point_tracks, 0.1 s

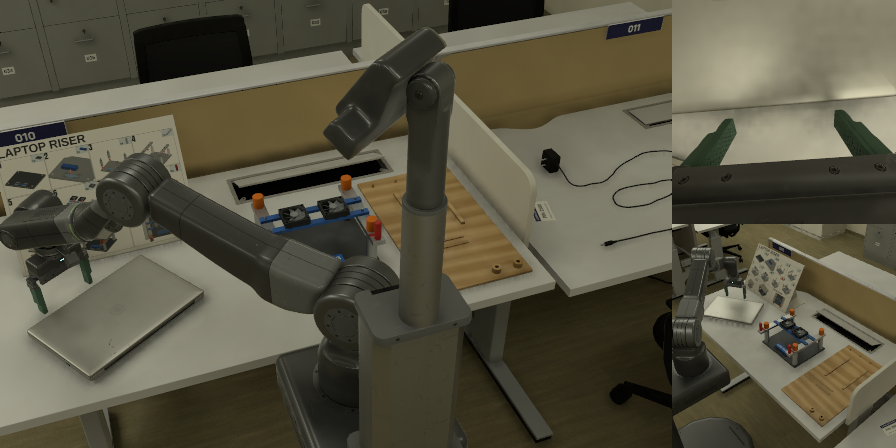R -602 153 1771, 2 79 61, -62 49 -61, 110. Base. Camera 1213, -2 -79 -61
0: (51.6, 250.0, 1.697)
1: (88.2, 276.0, 1.811)
2: (39.9, 307.8, 1.731)
base: (0.000, 0.000, 0.000)

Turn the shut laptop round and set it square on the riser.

0: (53.9, 255.0, 1.702)
1: (90.1, 280.6, 1.815)
2: (42.0, 312.5, 1.735)
